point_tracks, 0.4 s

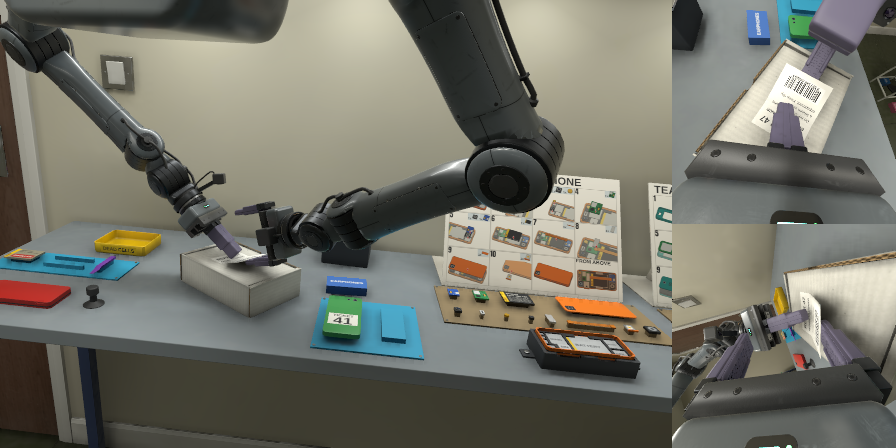R -180 26 946, -75 9 65, 20 98 9, 94. L -223 58 993, 67 74 2, -29 28 -92, 0. Base. Camera 458, 7 -95 -31
0: (287.8, 230.6, 0.868)
1: (242.0, 208.5, 0.941)
2: (253.7, 262.0, 0.951)
10: (194.9, 208.3, 0.991)
11: (229.9, 251.1, 0.984)
12: (234.4, 248.0, 1.002)
base: (0.000, 0.000, 0.000)

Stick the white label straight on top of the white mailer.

0: (295.5, 232.7, 0.856)
1: (248.5, 210.1, 0.929)
2: (260.4, 264.5, 0.939)
10: (194.4, 209.9, 0.991)
11: (229.0, 253.1, 0.983)
12: (233.5, 250.0, 1.002)
